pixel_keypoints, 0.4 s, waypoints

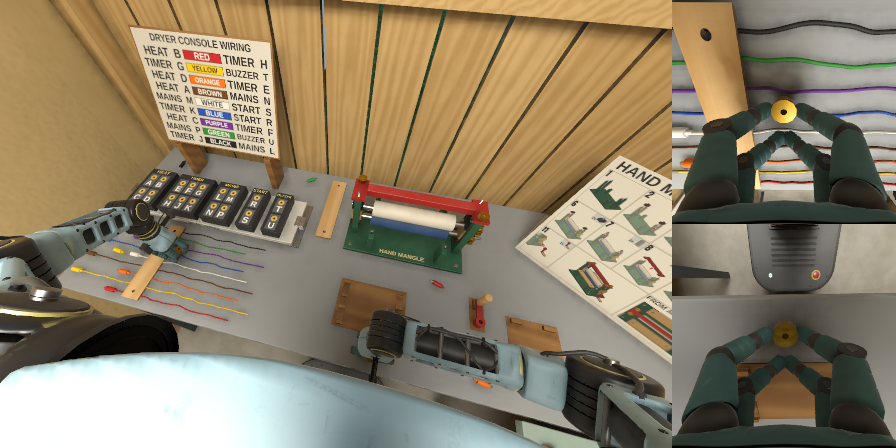R 93 323 650, 0 55 84, -97 -20 13, 21, tips 19 -17 131, 19 20 131, -19 6 130, -19 -5 130. L -507 96 798, 0 55 83, 97 20 -13, 20, tips 18 18 131, 19 -19 131, -19 -5 131, -19 6 131. Base. Camera 1549, 0 -55 -84

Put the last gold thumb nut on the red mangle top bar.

R588640432579652452569649450t500508497i500486495m500488495r500512494 L337494412364529425355527423t500491497i500512496m500514493r500486493 B500500500
